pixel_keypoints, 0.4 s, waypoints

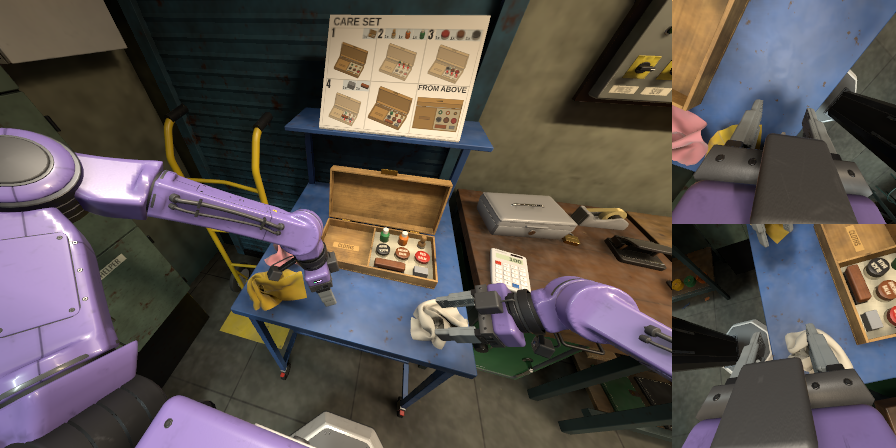R 222 193 462, -67 35 66, 33 -65 68, 60. L -21 165 566, 22 72 66, 16 64 -75, 58. Base. Camera 1411, 0 -72 -69

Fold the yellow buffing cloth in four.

R675630499 L468549526484606541474576519 B500500500
